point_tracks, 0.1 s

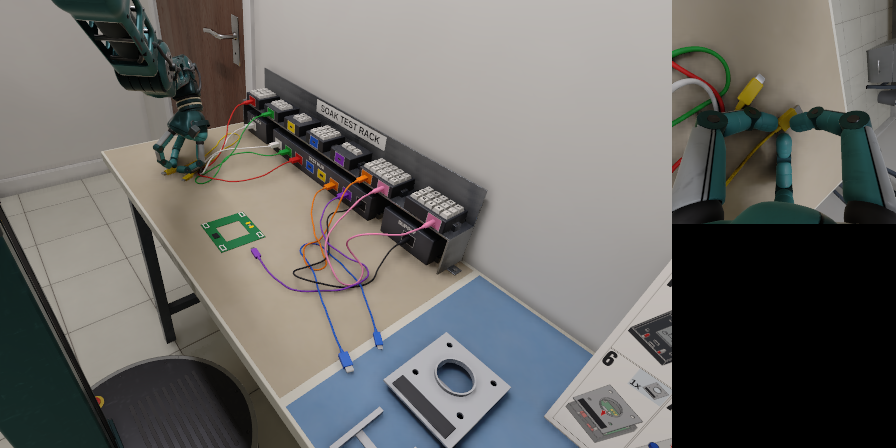R -416 -138 1030, -41 90 16, -91 -41 -4, 16, tips 0 -17 137, 14 8 136, -14 8 136. Base. Camera 554, 9 -79 -60
0: (188.2, 124.6, 1.010)
1: (178.2, 171.7, 1.030)
2: (165.0, 165.7, 1.029)
3: (0.000, -0.017, 0.137)
4: (0.014, 0.008, 0.136)
5: (-0.014, 0.008, 0.136)
base: (0.000, 0.000, 0.000)

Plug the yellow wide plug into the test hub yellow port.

0: (188.4, 125.4, 1.012)
1: (176.6, 171.6, 1.031)
2: (166.7, 167.2, 1.030)
3: (0.000, -0.012, 0.137)
4: (0.010, 0.006, 0.136)
5: (-0.010, 0.006, 0.137)
base: (0.000, 0.000, -0.001)
